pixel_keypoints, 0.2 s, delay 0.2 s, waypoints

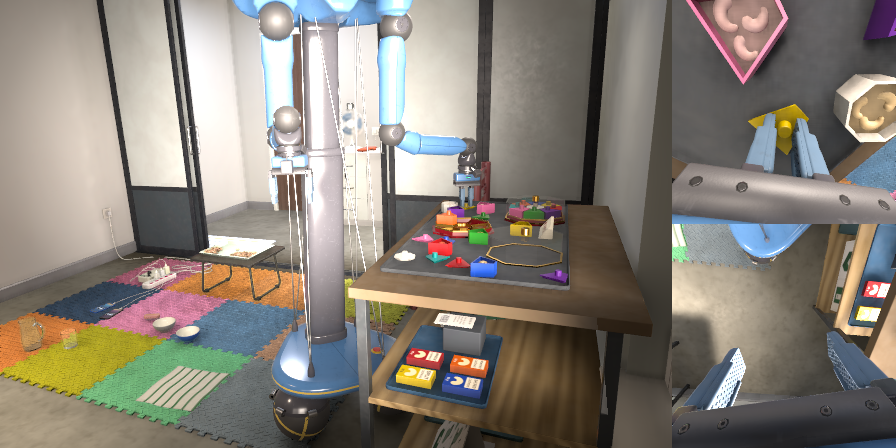R -125 -72 1392, 5 97 24, 99 -1 -15, 94. L 519 -83 1935, 5 97 24, -100 5 0, 21. Base. Camera 1268, -5 -97 -25

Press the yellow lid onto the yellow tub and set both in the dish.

R453399500437462500475460501 L629423500626468501630467501 B500500500
